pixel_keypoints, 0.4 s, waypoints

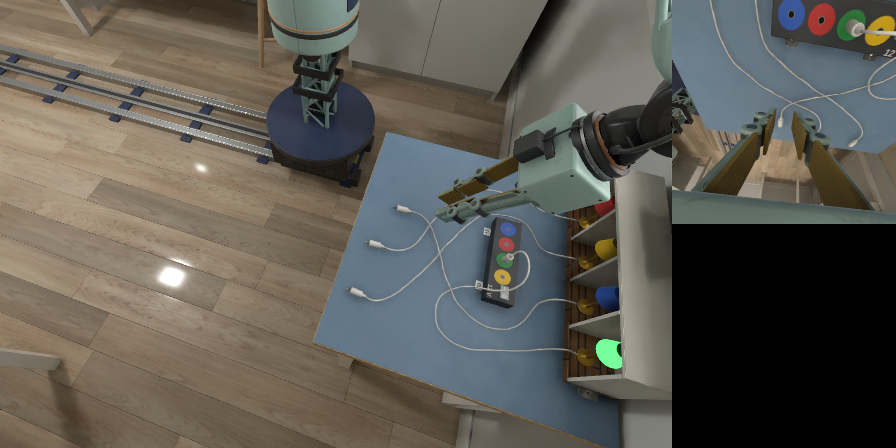R 219 -37 638, -48 25 84, -30 85 -42, 30. Base. Camera 629, 0 -45 -89

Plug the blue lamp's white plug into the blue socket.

R647459603587455555582486556 B500500500
